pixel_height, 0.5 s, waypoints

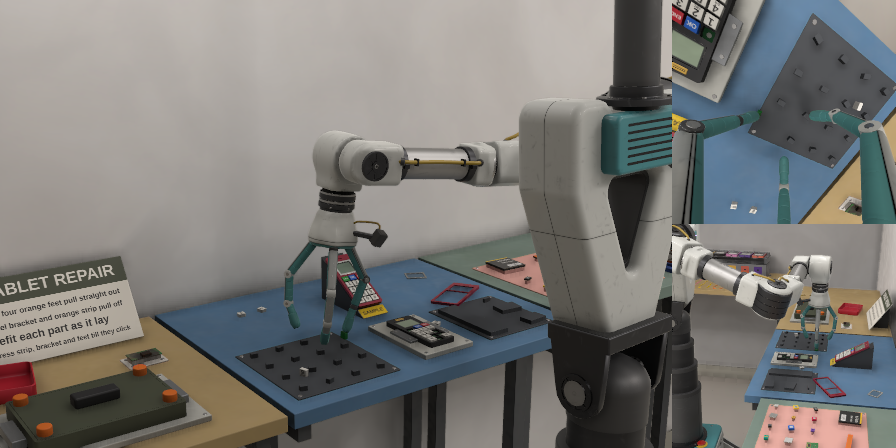R -27 580 1480, -12 99 -8, -82 -14 -56, 85, tips 0 -48 199, 43 25 199, -42 24 199. Base. Camera 608, 0 26 97, 100 1 0

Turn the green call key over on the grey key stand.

R319324036500500500501t500499501i500500500m499500500 B500500500
